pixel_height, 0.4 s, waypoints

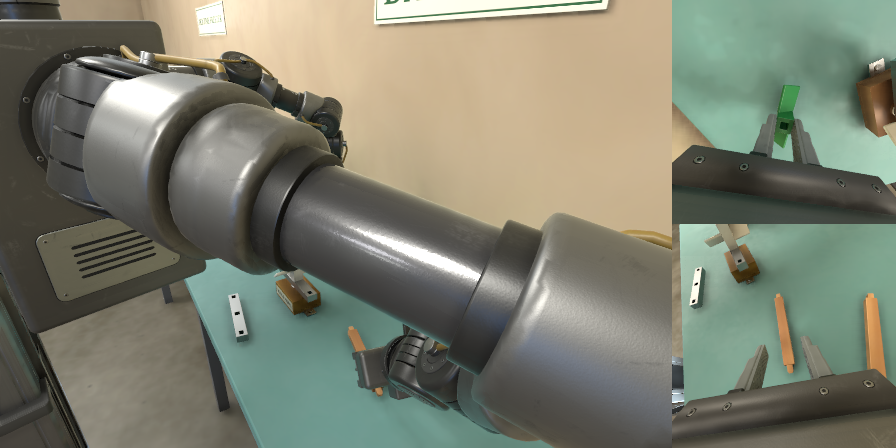R 56 470 473, -20 67 71, 96 0 26, 47. L -25 465 1046, 0 100 0, -99 0 14, 22. Base. Camera 531, -1 43 90, 100 2 0

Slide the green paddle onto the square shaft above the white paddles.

R376359061 L318195165500535500496 B500500500
